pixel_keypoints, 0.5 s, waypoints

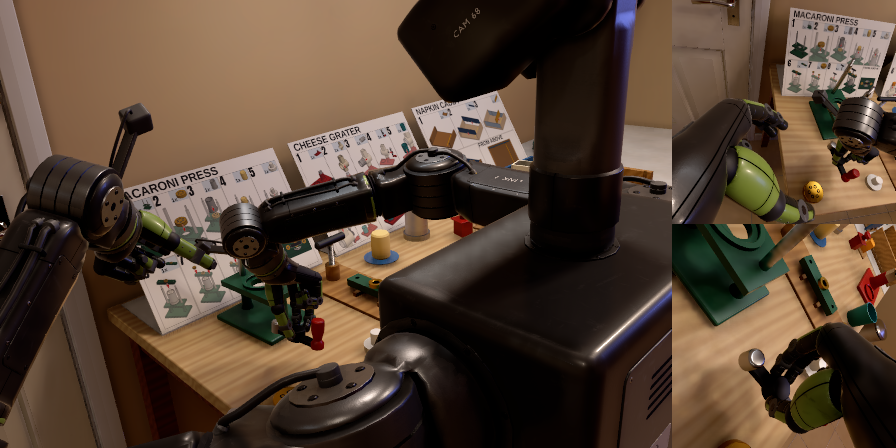R -67 174 1019, 18 97 18, 45 -25 86, 19, tips 15 28 124, 24 61 125, 5 63 125, -10 40 59, -21 40 54. L -192 42 750, 58 44 69, 75 5 -66, 85, tips 15 3 124, 24 -96 125, 6 -97 125, -10 -40 66, -22 -39 59. Base. Camera 611, -8 -93 -36

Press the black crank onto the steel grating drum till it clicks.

R444448472450559472458554460t504534486i496483493m500483492r500501497l500501497 L263485499372556497321544501t500501500i500499500m500499500r500500501l500500499 B500500500
